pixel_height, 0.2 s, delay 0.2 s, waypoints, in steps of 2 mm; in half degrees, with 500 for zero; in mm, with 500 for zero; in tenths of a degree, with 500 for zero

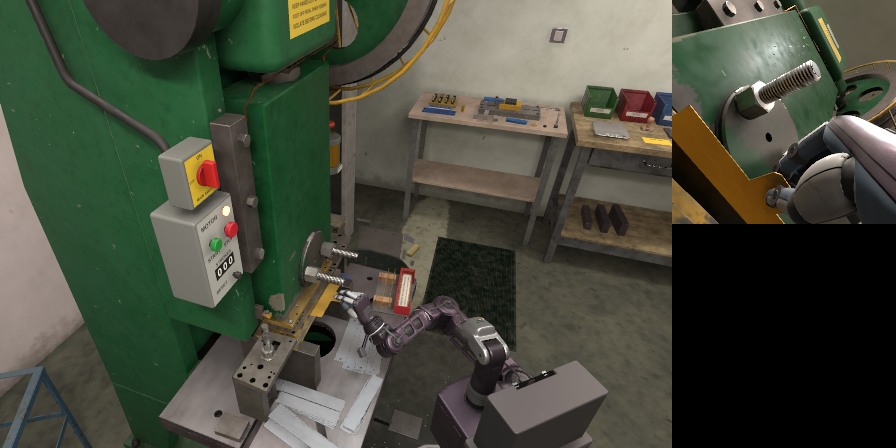R 4 915 935, -80 0 60, 0 -100 0, 0, tips 13 36 103, 20 44 105, 5 44 105, -8 36 46, -19 35 42. Base. Camera 1866, 0 57 82, 100 0 0

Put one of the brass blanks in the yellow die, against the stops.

R324298467500500500501t504532479i495483491m499483489r500498502l500500501 B500500500
